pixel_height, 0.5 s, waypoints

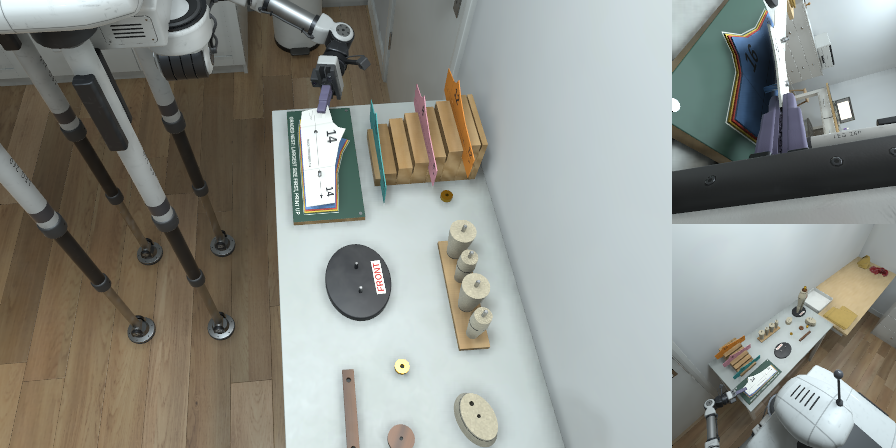R -27 953 908, -19 14 -97, -16 -98 -11, 1. Base. Camera 1010, 1 85 52, 100 -1 0

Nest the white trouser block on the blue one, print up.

R322109057501499500512 B499500500
